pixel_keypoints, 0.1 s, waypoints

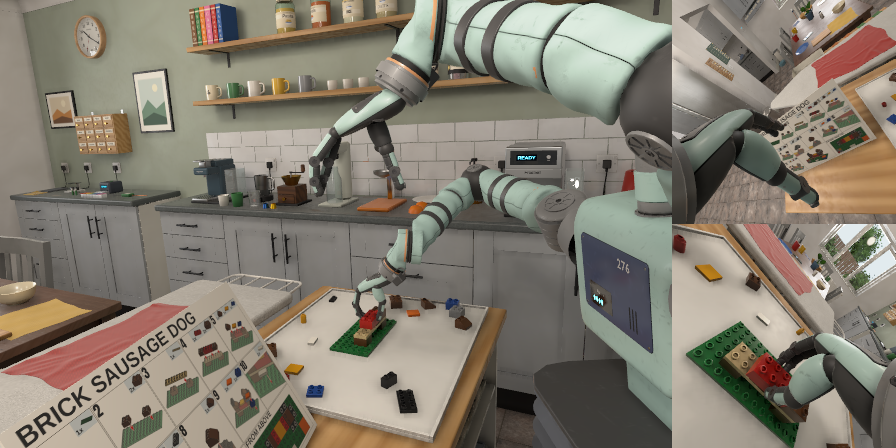R 82 220 1145, 5 97 23, -90 -5 43, 26, tips 12 19 104, 21 58 105, 6 58 105. L 29 -49 594, 6 97 22, 100 -5 -4, 81, tips 13 10 103, 18 -89 104, 3 -90 105. Base. Camera 1385, -6 -97 -22

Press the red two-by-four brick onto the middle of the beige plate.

R531567501539639504527636498t503527490i498487496m499486494 L518291501562437501482443501 B500500500
